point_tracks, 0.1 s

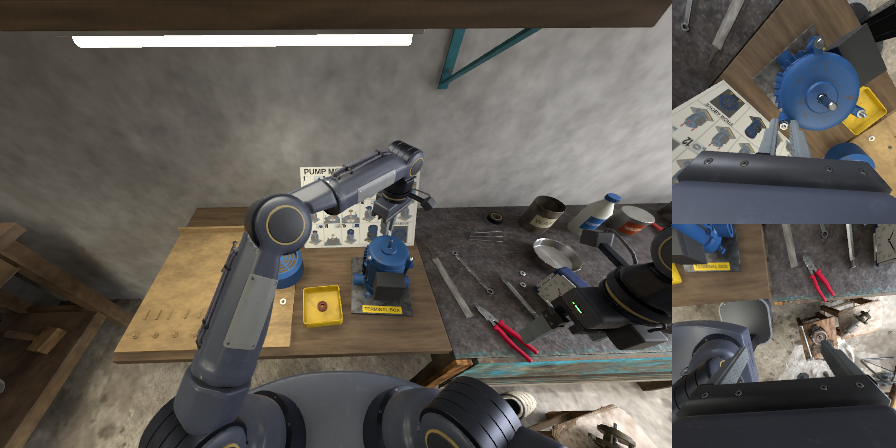R 373 181 384, 0 69 73, 100 -2 2, 104. L 148 13 678, 0 69 72, -72 50 -48, 16. Base. Camera 1575, 0 -69 -73
0: (627.9, 300.8, 0.296)
1: (524.4, 334.5, 0.382)
2: (598.3, 332.0, 0.385)
10: (393.4, 195.2, 0.591)
11: (382.1, 230.5, 0.669)
12: (389.8, 224.2, 0.686)
base: (0.000, 0.000, 0.000)

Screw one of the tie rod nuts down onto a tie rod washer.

0: (628.1, 300.9, 0.296)
1: (524.5, 334.6, 0.382)
2: (598.5, 332.0, 0.385)
10: (393.6, 195.2, 0.590)
11: (385.0, 231.7, 0.665)
12: (387.2, 223.0, 0.689)
